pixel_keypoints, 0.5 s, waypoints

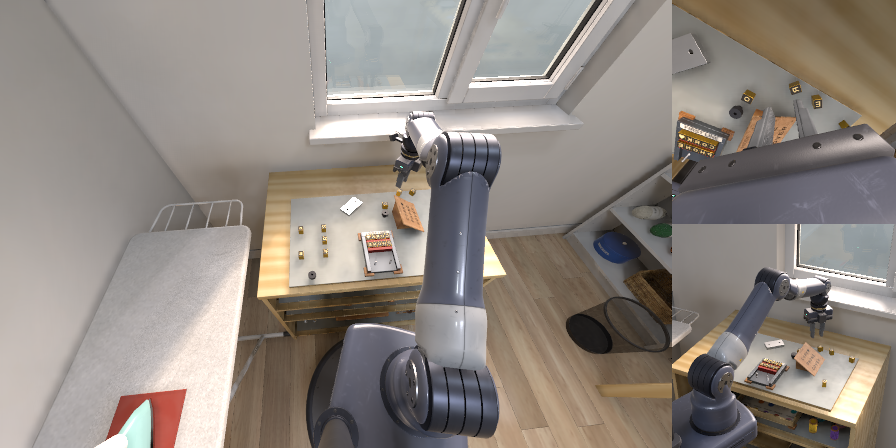R 240 -156 865, -1 58 81, 63 -63 46, 30. Base. Head 15 55. Camera 724, 0 -57 -82

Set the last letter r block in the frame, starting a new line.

R571403556560446551566434550 B500500500
